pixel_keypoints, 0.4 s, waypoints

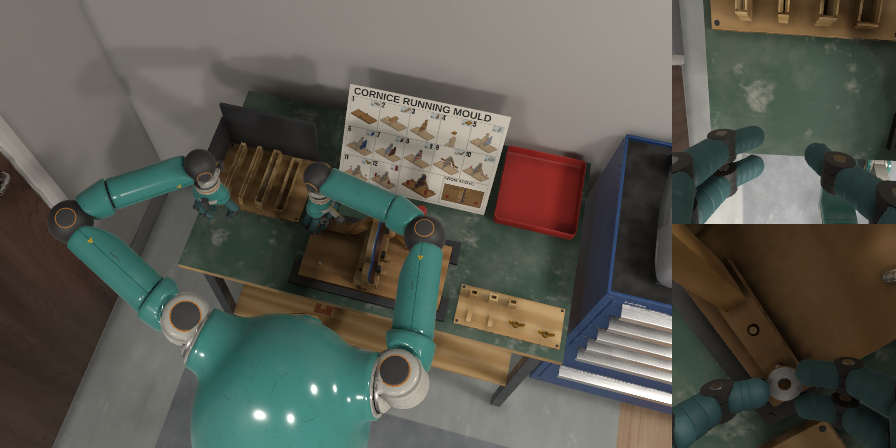R -30 -6 1852, 5 45 89, -71 64 -29, 15, tips 0 -17 129, 12 15 131, -12 14 130. L -294 -27 1740, 4 44 90, 96 22 -15, 28, tips 0 23 146, 12 -22 147, -12 -22 147. Base. Camera 1718, -3 -44 -90

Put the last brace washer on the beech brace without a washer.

R486463501491491500486499503t500503498i500497499m500498499 L374448500392485500376480499t500500500i500500500m500500500 B500500500
